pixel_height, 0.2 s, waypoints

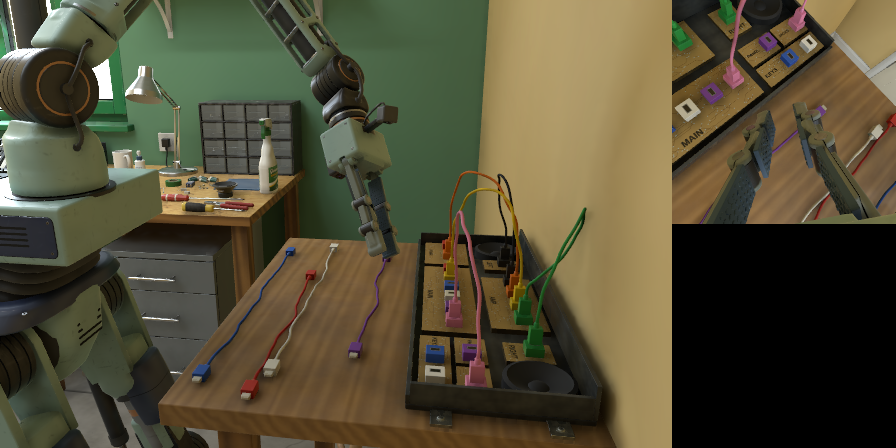R 63 256 757, 22 78 -59, -60 -37 -71, 24. Base. Camera 384, 0 29 96, 100 1 0

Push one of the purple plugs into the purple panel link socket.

R377240131488472534500 B500500500
